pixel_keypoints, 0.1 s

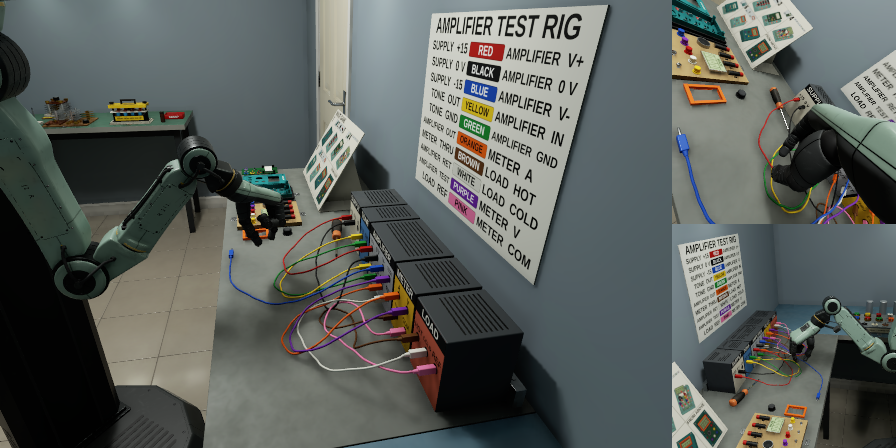R -174 30 997, 11 91 39, 75 -33 57, 7, tips 19 37 149, 21 75 150, 8 52 89, -13 48 79. Base. Camera 576, 1 -90 -44

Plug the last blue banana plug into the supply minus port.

R409448516409519521422513522t500500500i500501500m500500499r500500500 B500500500
